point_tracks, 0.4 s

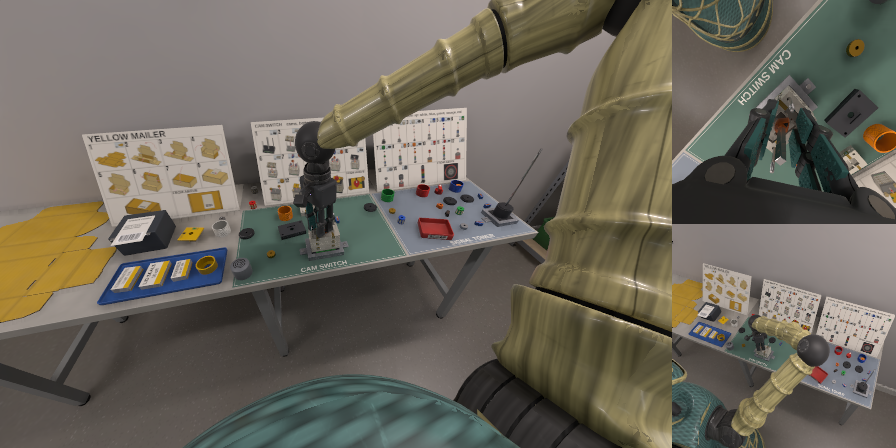R -44 3 627, 0 75 66, -68 -49 55, 27. Base. Camera 524, 0 -75 -66
0: (317.2, 187.2, 0.549)
1: (324.8, 228.1, 0.615)
2: (314.1, 220.0, 0.640)
base: (0.000, 0.000, 0.000)

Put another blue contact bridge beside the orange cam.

0: (316.6, 174.5, 0.525)
1: (324.6, 218.4, 0.591)
2: (313.5, 210.4, 0.617)
